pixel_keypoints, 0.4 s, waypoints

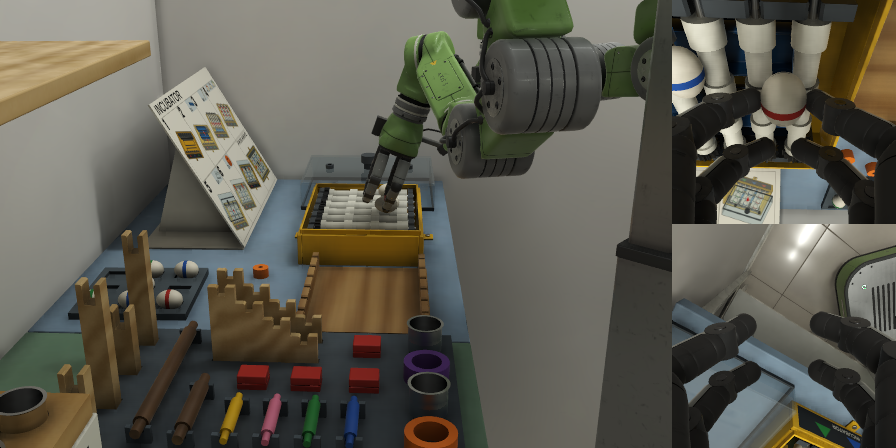R 323 -197 1611, 2 94 34, 51 29 -81, 34, tips 18 -25 147, 18 25 147, -18 25 147, -18 -25 146. L 73 -47 1340, -32 88 35, -7 35 -94, 26, tips 19 20 147, 18 -22 147, -18 -13 145, -18 13 145. Base. Camera 1363, -2 -94 -34

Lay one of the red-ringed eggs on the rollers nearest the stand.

R655272500643354501662361498t500500500i500500500m500501500r500500500 L567367502543466507543456497t500492497i500512496m500504498r500496498 B500500500
